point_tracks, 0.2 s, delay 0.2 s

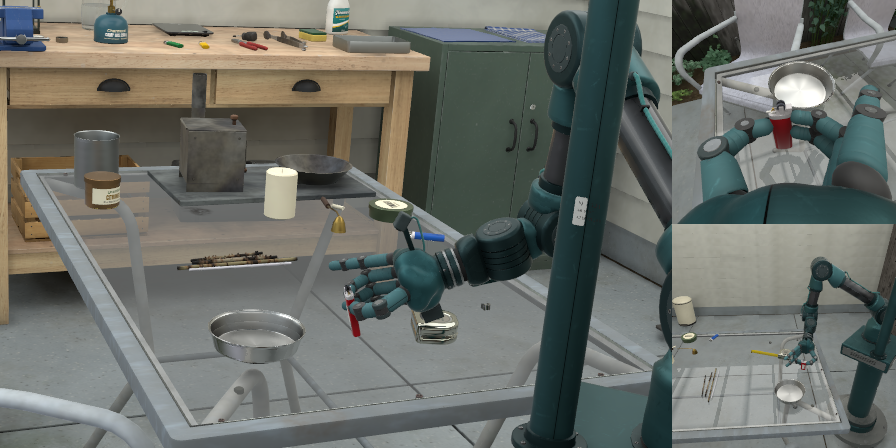R 19 121 1681, -94 34 1, -10 -29 95, 18, tips 0 -22 128, 35 89 140, 12 14 131, -12 15 131, -35 85 143. Camera 703, 8 -95 -29
0: (422.8, 276.8, 1.679)
1: (348.9, 308.6, 1.662)
2: (346.1, 299.3, 1.699)
3: (0.000, -0.022, 0.128)
4: (0.035, 0.089, 0.140)
5: (0.012, 0.014, 0.131)
6: (-0.012, 0.015, 0.131)
7: (-0.035, 0.085, 0.143)

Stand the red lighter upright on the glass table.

0: (418.9, 317.7, 1.695)
1: (341.3, 329.8, 1.674)
2: (339.5, 323.8, 1.697)
3: (0.000, -0.017, 0.126)
5: (0.012, 0.010, 0.128)
6: (-0.012, 0.010, 0.128)
7: (-0.035, 0.090, 0.140)
